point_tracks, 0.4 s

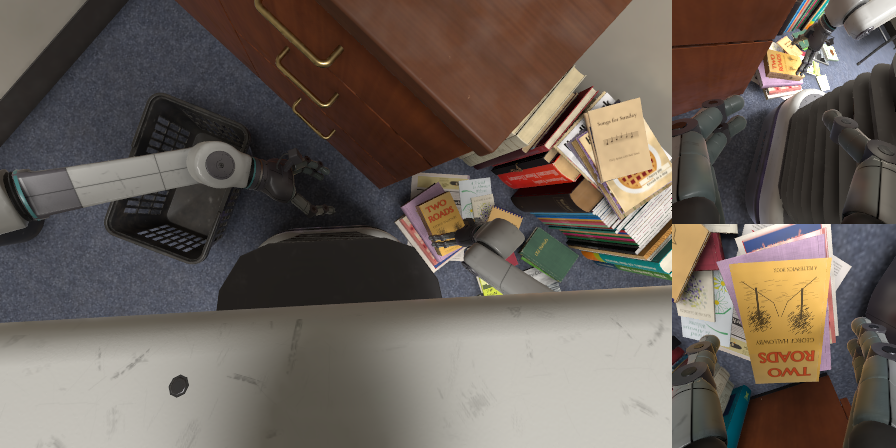R 368 21 904, -3 -5 100, -90 43 0, 126, tips 0 -75 146, 12 74 147, -12 74 147. L -26 -73 645, 77 12 63, 20 89 -42, 78, tips 0 48 145, 12 -47 147, -12 -47 147. Camera 1080, 3 5 -100
0: (473.9, 233.3, 0.784)
1: (475.7, 219.6, 0.904)
2: (433.1, 240.2, 0.904)
3: (0.000, -0.075, 0.146)
4: (0.012, 0.074, 0.147)
5: (-0.012, 0.074, 0.147)
10: (274.2, 178.1, 0.570)
11: (327.6, 209.1, 0.625)
12: (319.4, 171.8, 0.666)
13: (0.000, 0.048, 0.145)
14: (0.012, -0.047, 0.147)
15: (-0.012, -0.047, 0.147)

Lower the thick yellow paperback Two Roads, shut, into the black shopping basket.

0: (464.6, 231.6, 0.839)
1: (467.5, 218.9, 0.959)
2: (427.3, 238.3, 0.959)
10: (274.2, 177.9, 0.570)
11: (327.6, 209.0, 0.624)
12: (319.3, 171.6, 0.665)
